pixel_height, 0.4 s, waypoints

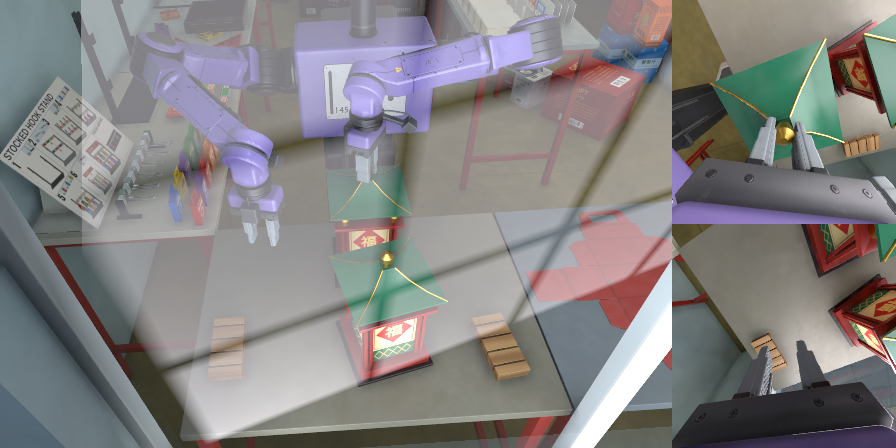R -175 720 718, 0 100 0, 98 0 -21, 36. L 42 681 869, 1 100 -1, -44 0 -90, 25. Base. Camera 971, -3 69 72, 100 4 0

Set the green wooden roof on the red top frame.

R263235251500500500500 L366173283500500500490 B500500500
